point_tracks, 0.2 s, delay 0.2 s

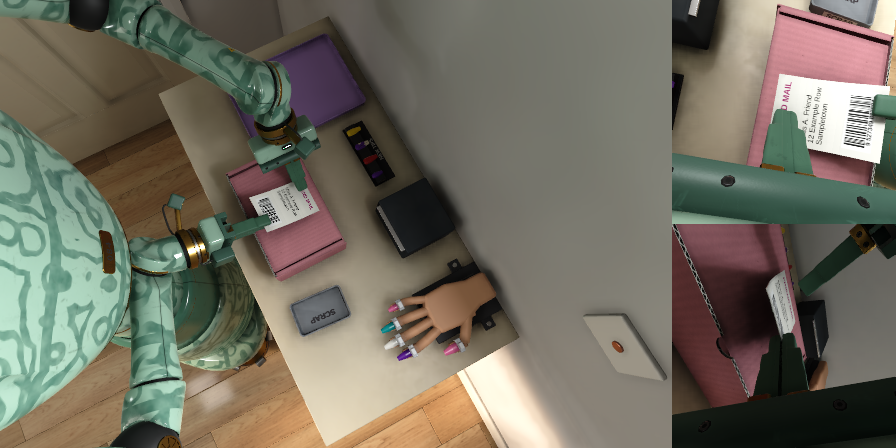R -137 -3 800, 80 -32 50, 37 -39 -84, 0. L -68 -78 814, 22 63 75, -89 44 -11, 0. Base. Camera 897, 0 -21 -98
0: (199.6, 243.4, 0.741)
1: (260.4, 223.3, 0.809)
2: (262.8, 219.0, 0.792)
10: (279.0, 132.0, 0.725)
11: (294.3, 184.0, 0.813)
12: (303.8, 179.5, 0.815)
base: (0.000, 0.000, 0.000)

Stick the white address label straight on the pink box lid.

0: (199.8, 246.5, 0.757)
1: (260.1, 225.5, 0.821)
2: (262.2, 221.3, 0.803)
10: (283.4, 143.6, 0.743)
11: (298.1, 193.1, 0.832)
12: (307.4, 188.6, 0.834)
